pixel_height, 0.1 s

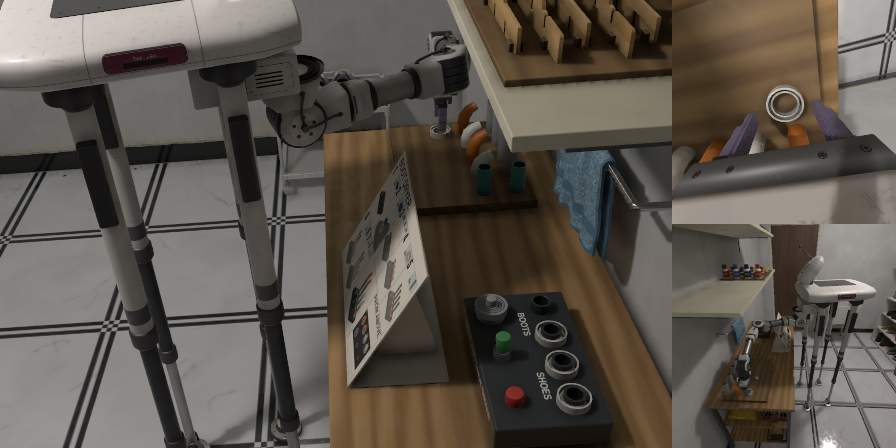R 224 1018 1905, 0 100 0, -2 0 100, 76. Base. Camera 1091, -4 58 81, 100 7 0

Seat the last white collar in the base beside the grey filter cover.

R439120067501500499500
